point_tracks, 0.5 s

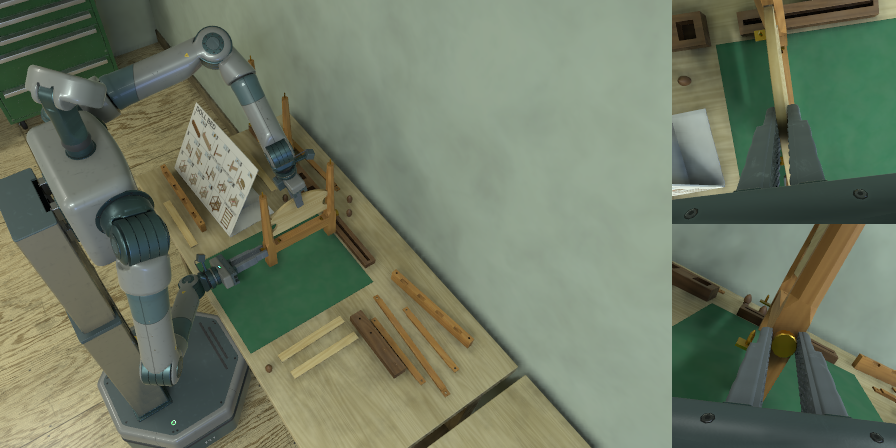R -249 93 1915, 83 -44 35, 53 42 -73, 25. L -123 -72 1836, 15 50 85, 57 67 -49, 9. Base. Camera 2448, 2 -60 -80
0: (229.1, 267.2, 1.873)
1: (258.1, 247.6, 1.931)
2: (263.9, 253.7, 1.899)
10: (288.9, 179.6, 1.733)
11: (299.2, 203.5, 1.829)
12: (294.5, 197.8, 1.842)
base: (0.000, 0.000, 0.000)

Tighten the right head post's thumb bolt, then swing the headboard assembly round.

0: (229.2, 267.3, 1.873)
1: (259.9, 248.0, 1.912)
2: (262.1, 253.2, 1.919)
10: (289.0, 179.6, 1.733)
11: (298.5, 202.7, 1.831)
12: (295.2, 198.7, 1.840)
